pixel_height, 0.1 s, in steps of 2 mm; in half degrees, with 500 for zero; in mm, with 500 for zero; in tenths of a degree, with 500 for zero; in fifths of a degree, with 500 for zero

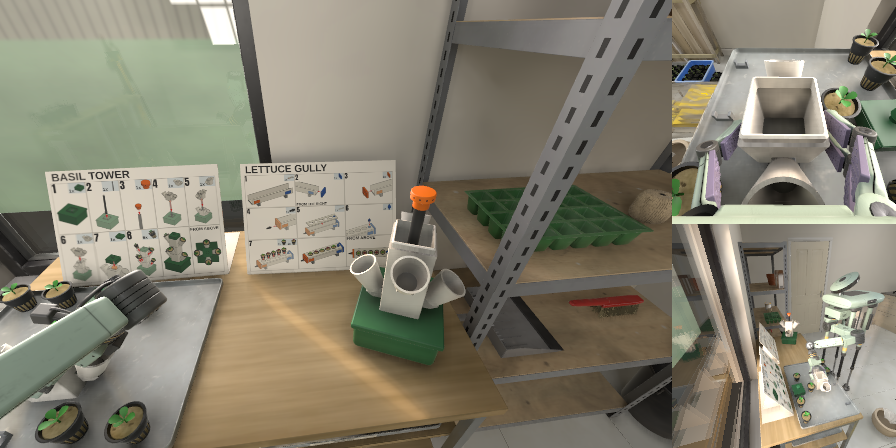R -510 498 258, -78 62 -8, -10 0 100, 93. Base. Head -18 36. Camera 1363, 0 59 81, 100 0 0

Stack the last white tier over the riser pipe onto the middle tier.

R057360433501500499460 B500500500
